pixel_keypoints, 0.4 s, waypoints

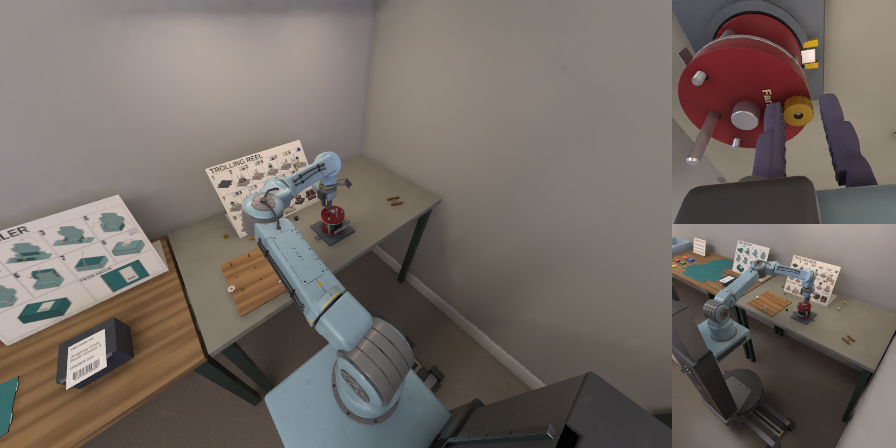R -31 -71 926, 0 72 70, -67 -52 53, 25. Base. Camera 1511, 0 -72 -70

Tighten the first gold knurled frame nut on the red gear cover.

R493435506498472517488471494 B500500500
